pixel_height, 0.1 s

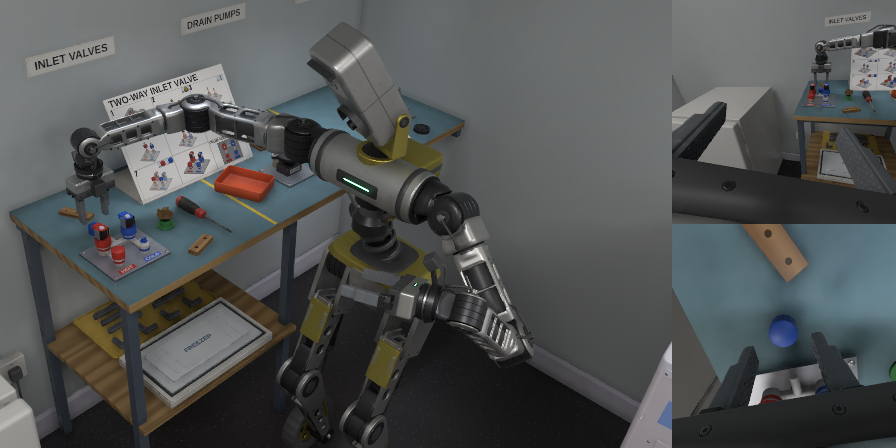R -535 1096 1563, -1 100 0, 65 1 76, 54. L 114 851 1053, -91 7 40, 40 34 85, 110. Base. Camera 1154, 5 57 82, 100 -8 0

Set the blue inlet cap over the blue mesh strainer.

R093221032500500499500 L358281304 B500500500
